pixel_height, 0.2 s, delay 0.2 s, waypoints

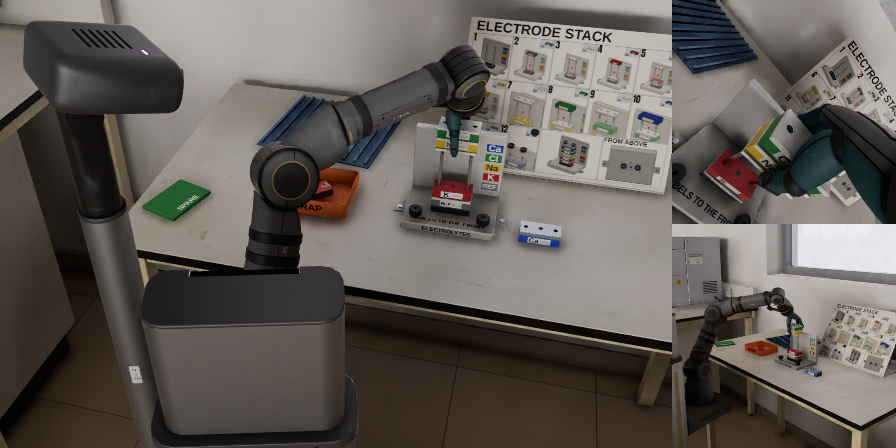R 209 684 1130, 3 100 0, 26 0 96, 35, tips 13 15 104, 18 62 105, 3 63 105. Base. Camera 843, 0 61 80, 100 1 0

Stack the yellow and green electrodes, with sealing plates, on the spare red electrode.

R455148148500500500486t501517497i500489498m500495499 B500500500
